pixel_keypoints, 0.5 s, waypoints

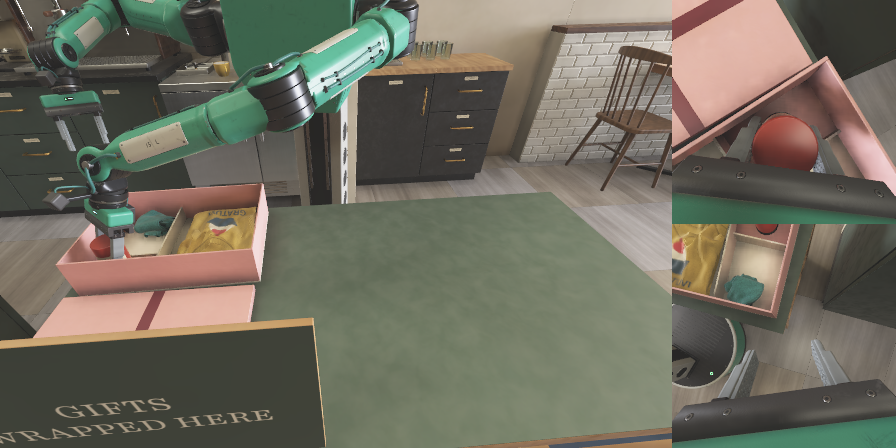R -641 -208 825, 17 94 29, -87 28 -40, 65. L -492 71 693, -21 92 33, -80 -35 49, 55. Base. Camera 541, -2 -79 -61

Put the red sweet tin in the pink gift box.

R234306500272375500234384500 L276478512271545508285563515 B500500500
